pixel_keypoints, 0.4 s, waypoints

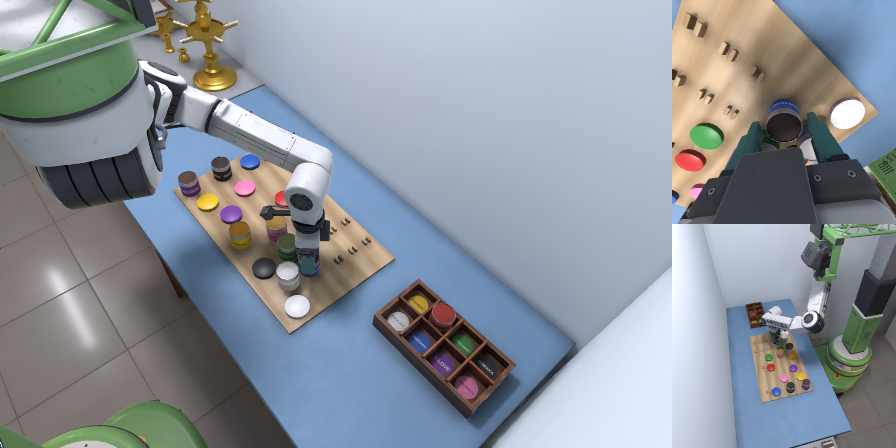R -62 73 1055, -3 63 78, -1 78 -63, 65. Base. Camera 935, 3 -63 -78

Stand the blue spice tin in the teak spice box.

R471500506473533498471565513
